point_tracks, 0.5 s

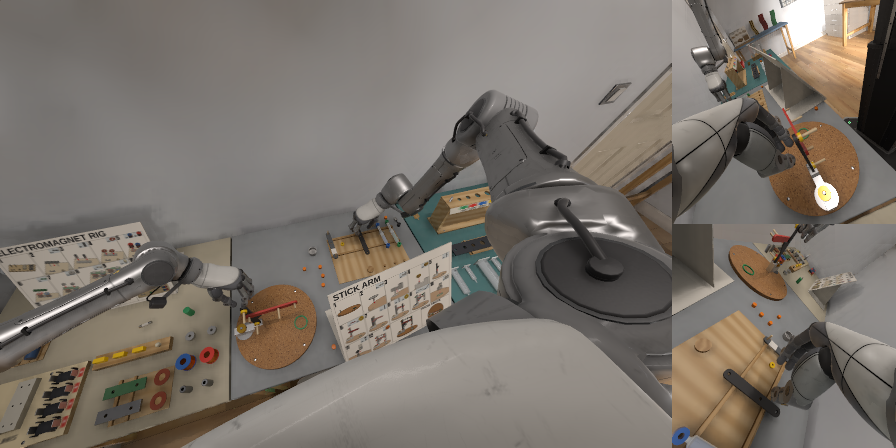R 110 20 910, -4 49 87, -94 28 -20, 36, tips 14 25 134, 26 77 135, 7 77 135, -11 43 72. L -277 221 634, 6 76 65, -96 21 -16, 11, tips 16 -37 134, 25 -64 135, 7 -64 135, -11 -65 131. Base. Head -24 52. Camera 852, 0 -61 -79
0: (367.0, 212.1, 0.806)
1: (368.3, 225.9, 0.916)
2: (355.8, 229.8, 0.905)
3: (0.014, 0.025, 0.134)
4: (0.026, 0.077, 0.135)
5: (0.007, 0.077, 0.135)
6: (-0.011, 0.043, 0.072)
10: (220.7, 275.2, 0.556)
11: (231.5, 302.4, 0.631)
12: (242.7, 299.5, 0.636)
13: (0.016, -0.037, 0.134)
14: (0.025, -0.064, 0.135)
15: (0.007, -0.064, 0.135)
16: (-0.011, -0.065, 0.131)
base: (0.000, 0.000, 0.000)
head: (-0.420, 0.908)

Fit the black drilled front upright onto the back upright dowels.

0: (365.7, 219.1, 0.873)
1: (368.7, 235.0, 0.972)
2: (356.5, 238.0, 0.963)
3: (0.014, 0.024, 0.134)
6: (-0.011, 0.043, 0.071)
10: (220.8, 275.2, 0.556)
11: (231.7, 302.4, 0.631)
12: (242.8, 299.5, 0.636)
13: (0.017, -0.037, 0.134)
